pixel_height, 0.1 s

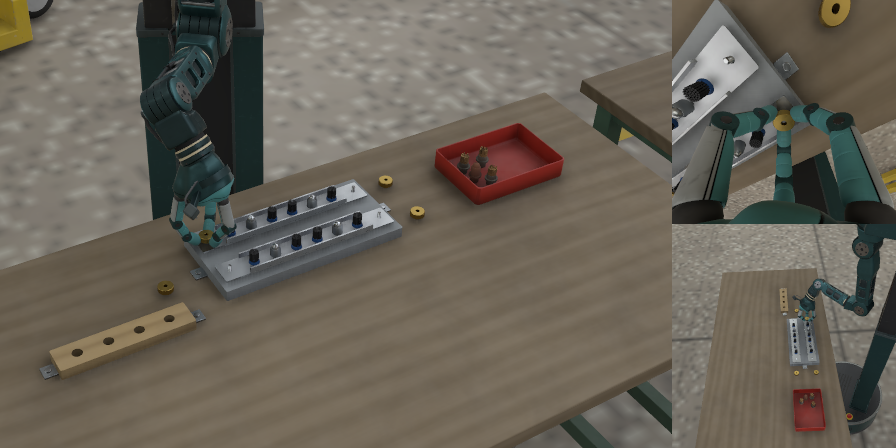R -171 1187 1440, 0 100 1, -80 0 59, 19, tips 0 -18 152, 15 9 152, -16 9 152. Base. Camera 1229, 2 63 78, 100 -4 0

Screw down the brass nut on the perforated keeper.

R205233042499553501485t500512494i486492492m516490491
